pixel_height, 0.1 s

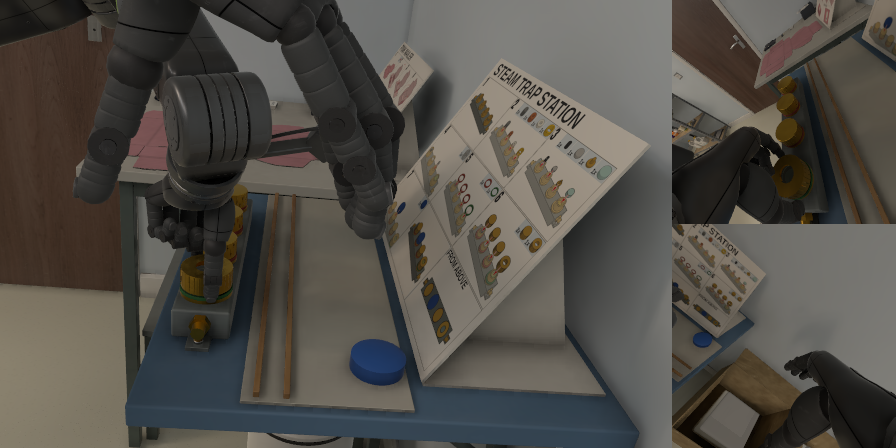R -37 104 261, 0 100 0, 99 0 12, 96, tips 15 -12 123, 21 106 124, 4 106 125, -13 107 122, -28 104 102. L -105 325 571, 0 100 1, 38 1 -93, 41, tips 15 -9 124, 15 -85 125, 6 -44 74, -10 -41 66, -21 -40 59. Base. Camera 386, 5 41 91, 99 -11 0

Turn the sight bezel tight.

R228186282500500500500 L203268062499490499499t500501500i501500500m500500500r500500500l500500499 B500500500
